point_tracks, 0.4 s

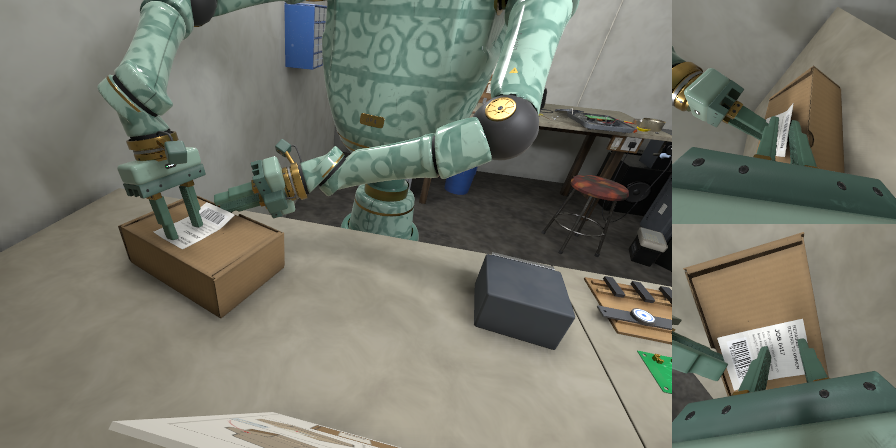R -258 3 567, 13 90 42, -53 42 -74, 39. L -207 -39 621, -96 29 -2, 16 58 80, 16. Base. Camera 414, 6 -85 -53
0: (157.8, 155.3, 0.516)
1: (197.2, 217.8, 0.588)
2: (167.2, 232.5, 0.545)
10: (285.4, 183.9, 0.623)
11: (227.4, 208.3, 0.636)
12: (219.1, 195.9, 0.607)
base: (0.000, 0.000, 0.000)

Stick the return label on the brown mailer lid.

0: (158.2, 156.2, 0.517)
1: (197.7, 218.3, 0.589)
2: (167.8, 233.3, 0.546)
10: (319.6, 167.4, 0.640)
11: (262.4, 191.4, 0.652)
12: (255.9, 178.6, 0.623)
